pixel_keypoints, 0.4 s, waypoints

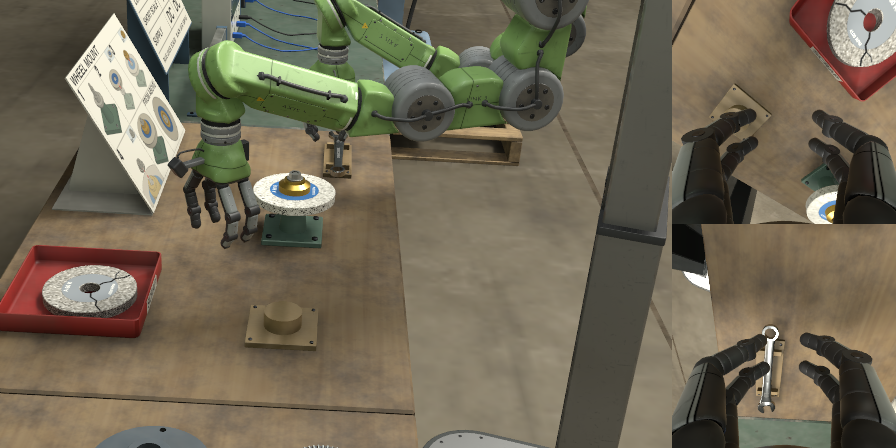R -16 -187 2083, -6 89 45, -99 -1 -12, 36, tips 18 -26 146, 18 26 147, -18 26 146, -18 -26 146. L -179 5 1607, -5 89 46, -66 -38 65, 61, tips 19 39 146, 18 -39 146, -18 -39 146, -18 39 146. Base. Camera 895, 6 -89 -45

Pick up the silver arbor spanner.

R506286546517368543488365547t500500500i500500500m500500500r500501500 L385398500368487501401518499t500500500i500500500r500500500
